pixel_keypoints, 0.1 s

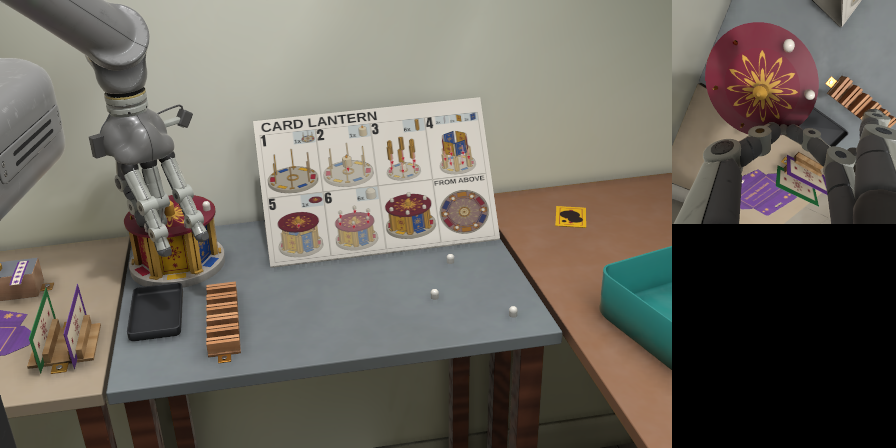R -293 -11 1290, 6 89 46, 64 32 -70, 6, tips 0 -16 176, 30 109 170, 0 13 177, -30 103 172. Camera 688, -6 -88 -46

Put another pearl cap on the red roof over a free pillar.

R299381500307483501317493499t500498500i500501500m500502500r500500500
